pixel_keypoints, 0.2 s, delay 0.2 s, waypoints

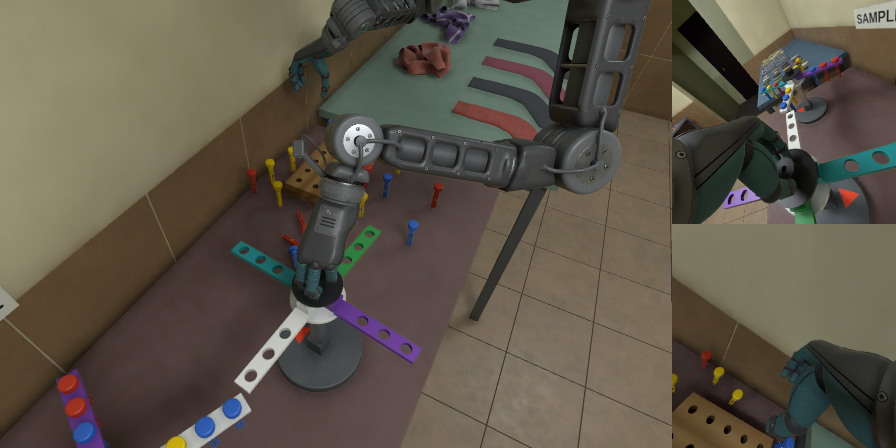R -64 -340 1054, -1 68 74, -88 -36 32, 60, tips 15 9 124, 21 84 125, 4 84 125, -12 85 122. L -29 82 662, -2 67 74, 33 -70 64, 26, tips 14 -27 124, 24 -68 125, 6 -69 125, -10 -43 56. Base. Camera 797, 2 -67 -74

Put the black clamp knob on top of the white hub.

R472227501t501500500i500500500m500501499r500500500 L479501504484565496476588510t503484496i499509498m500508497r500501501 B500500500
